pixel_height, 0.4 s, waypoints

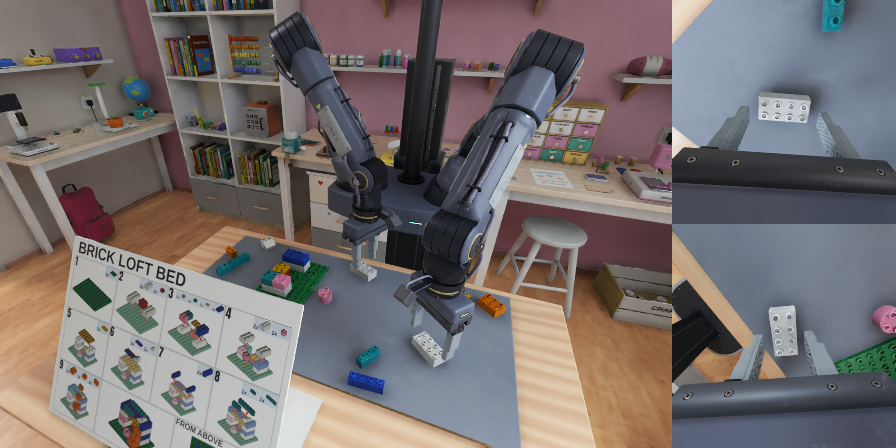R 69 500 668, 0 100 -1, -74 0 -67, 45. L 178 502 427, 0 100 0, -45 0 89, 77. Base. Camera 557, 0 51 86, 100 0 0

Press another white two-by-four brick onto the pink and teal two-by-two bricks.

R363266028 L430335055
